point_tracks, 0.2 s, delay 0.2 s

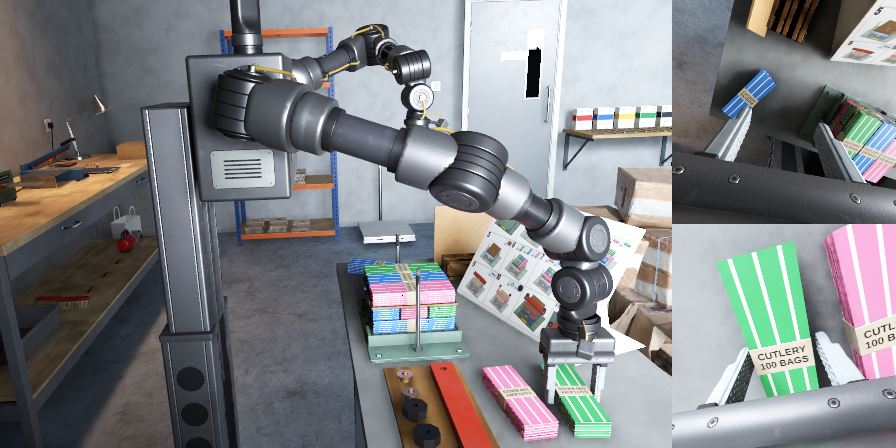R 417 301 961, 4 96 26, -100 2 5, 67. L 220 -132 1483, 3 96 27, 22 25 -94, 70. Base. Camera 583, -3 -96 -27
0: (576.5, 331.7, 0.930)
1: (596.5, 393.5, 0.959)
2: (545.9, 393.8, 0.964)
10: (415.9, 130.1, 1.451)
11: (421.8, 177.3, 1.441)
12: (409.8, 171.8, 1.526)
base: (0.000, 0.000, 0.000)

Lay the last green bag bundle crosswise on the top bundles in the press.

0: (576.4, 331.7, 0.930)
1: (590.5, 393.5, 0.959)
2: (551.5, 393.7, 0.963)
10: (415.8, 130.0, 1.451)
11: (421.8, 177.3, 1.440)
12: (409.8, 171.8, 1.525)
